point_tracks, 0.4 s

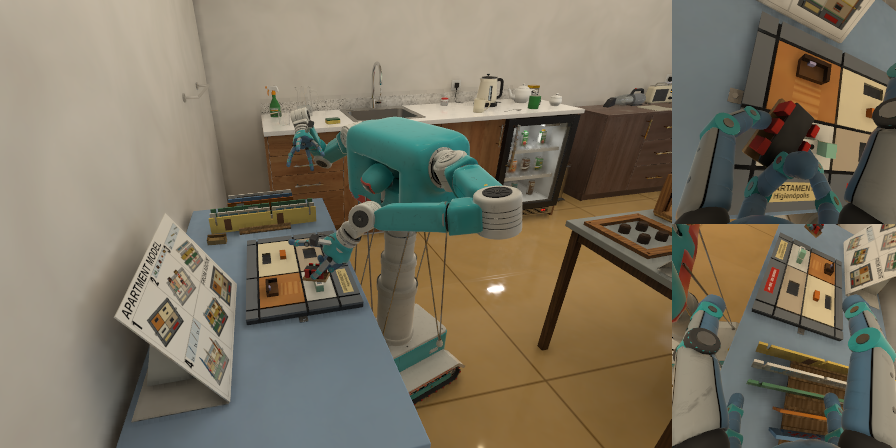R -121 -256 1459, 13 90 -42, -94 24 23, 126, tips 0 -73 123, 72 0 123, 0 72 123, -72 0 123. L -50 125 990, -57 67 47, -77 -63 -4, 72, tips 0 102 102, 25 0 123, 0 17 79, -26 0 124. Base. Camera 681, -2 -89 -46
0: (301.6, 134.0, 1.509)
1: (321.6, 153.0, 1.442)
2: (287.4, 163.4, 1.476)
3: (0.000, -0.073, 0.123)
4: (0.072, 0.000, 0.123)
5: (0.000, 0.072, 0.123)
6: (-0.072, 0.000, 0.123)
10: (342.7, 240.5, 0.933)
11: (303.2, 258.8, 0.988)
12: (329.8, 280.3, 0.992)
13: (0.000, 0.102, 0.102)
14: (0.025, 0.000, 0.123)
15: (0.000, 0.017, 0.079)
16: (-0.026, 0.000, 0.124)
base: (0.000, 0.000, 0.000)

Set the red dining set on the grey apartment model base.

0: (301.6, 134.1, 1.509)
1: (321.6, 153.0, 1.442)
2: (287.4, 163.5, 1.476)
10: (335.1, 230.4, 0.980)
11: (303.0, 243.3, 1.061)
12: (324.1, 267.1, 1.047)
14: (0.017, 0.000, 0.120)
16: (-0.018, 0.000, 0.122)
